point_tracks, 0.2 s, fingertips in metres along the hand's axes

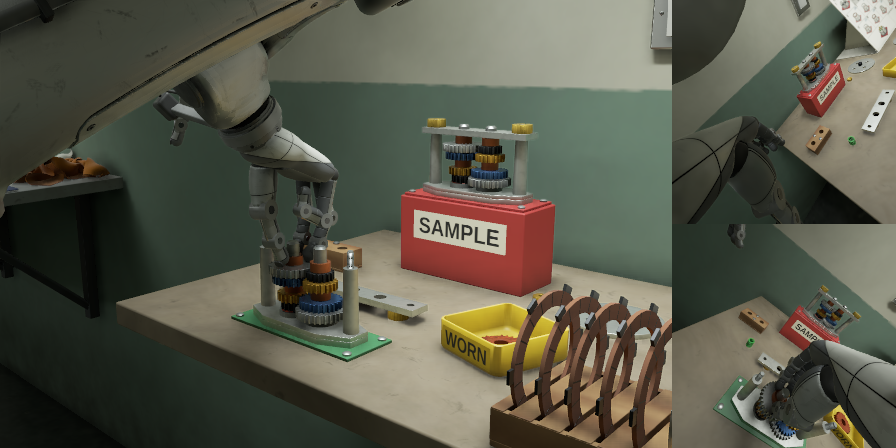R -49 29 823, 1 97 22, 70 -17 70, 15, tips 16 36 134, 25 68 135, 6 67 134, -11 47 60. L -164 -126 1058, 1 97 22, -92 10 -38, 104, tips 9 10 133, 25 -112 135, 6 -113 135, -11 -113 131. Camera 303, -1 -97 -23
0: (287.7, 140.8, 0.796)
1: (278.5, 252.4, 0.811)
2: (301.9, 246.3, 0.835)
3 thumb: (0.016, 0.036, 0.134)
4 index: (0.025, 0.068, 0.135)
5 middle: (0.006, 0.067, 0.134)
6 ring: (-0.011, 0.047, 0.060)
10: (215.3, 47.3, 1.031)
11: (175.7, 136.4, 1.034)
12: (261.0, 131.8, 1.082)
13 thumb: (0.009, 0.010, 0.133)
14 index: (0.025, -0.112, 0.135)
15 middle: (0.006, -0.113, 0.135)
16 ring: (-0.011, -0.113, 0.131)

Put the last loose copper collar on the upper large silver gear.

0: (287.7, 140.7, 0.796)
1: (278.1, 252.4, 0.810)
2: (302.4, 246.1, 0.835)
3 thumb: (0.016, 0.035, 0.134)
4 index: (0.025, 0.069, 0.135)
5 middle: (0.006, 0.068, 0.134)
10: (215.2, 47.2, 1.031)
11: (175.7, 136.4, 1.034)
12: (261.0, 131.7, 1.081)
